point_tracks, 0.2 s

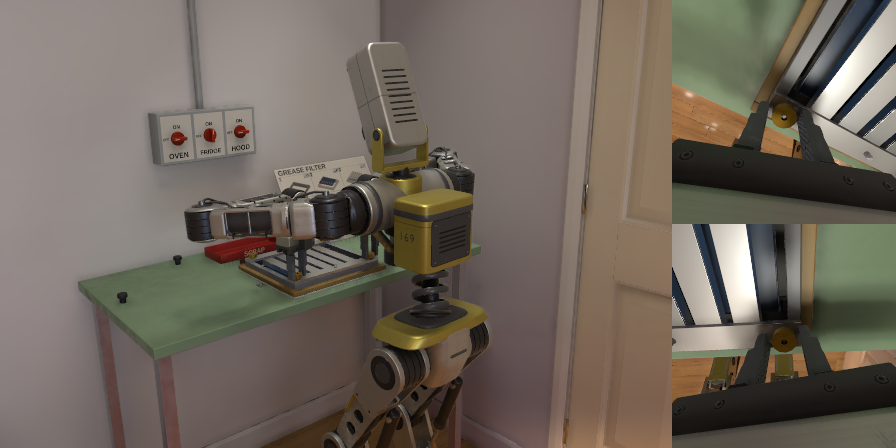R 102 88 1881, 3 96 27, 67 -22 71, 35. L -107 137 1725, 3 96 27, 58 -23 78, 35. Base. Camera 652, -3 -96 -27
0: (368.5, 213.6, 1.849)
1: (363.1, 254.4, 1.862)
2: (374.6, 249.8, 1.901)
10: (294.4, 230.8, 1.693)
11: (302.4, 269.5, 1.747)
12: (289.9, 275.4, 1.703)
base: (0.000, 0.000, 0.000)

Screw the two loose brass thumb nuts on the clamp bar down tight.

0: (368.5, 213.6, 1.849)
1: (367.2, 254.9, 1.856)
2: (370.6, 249.2, 1.907)
10: (294.3, 230.8, 1.693)
11: (297.9, 269.0, 1.751)
12: (294.5, 275.9, 1.698)
